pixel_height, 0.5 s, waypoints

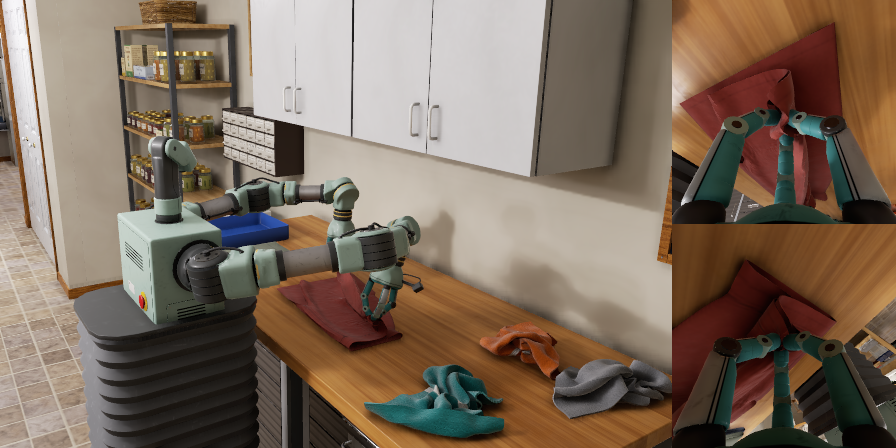R 105 705 1562, -32 92 -21, -77 -39 -50, 4, tips 0 -12 143, 7 3 143, -10 2 144. L 15 688 1923, -6 100 -4, 83 7 55, 6, tips 0 9 145, 8 -7 145, -13 -4 144. Base. Camera 765, 0 28 96, 100 -1 0

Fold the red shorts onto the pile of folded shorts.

R376320041495500508516t500520487i473485477m531486475 L344272042499500501518t500475483i469520473m530514477 B500500500
